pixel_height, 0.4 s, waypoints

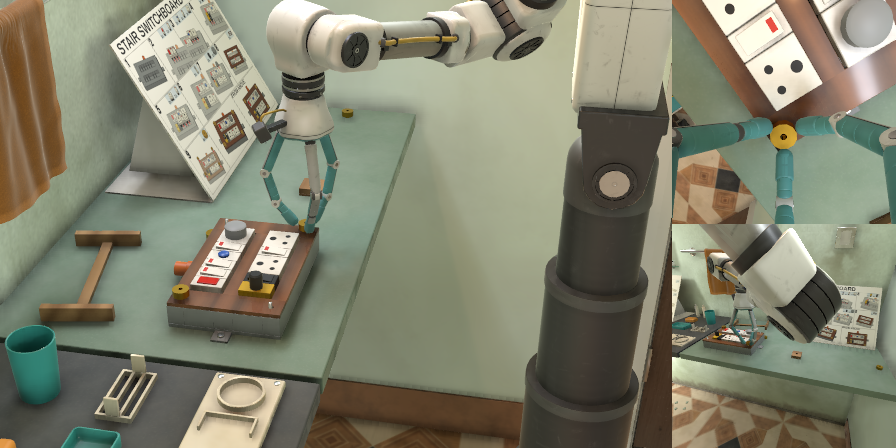R -50 720 1285, -1 100 1, -28 -1 96, 23, tips 0 -18 199, 16 9 198, -15 9 199. Base. Camera 779, 0 49 87, 100 1 0

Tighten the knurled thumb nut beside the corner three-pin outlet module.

R305218061500382500505t500497500i502501501m497501500 B500500500
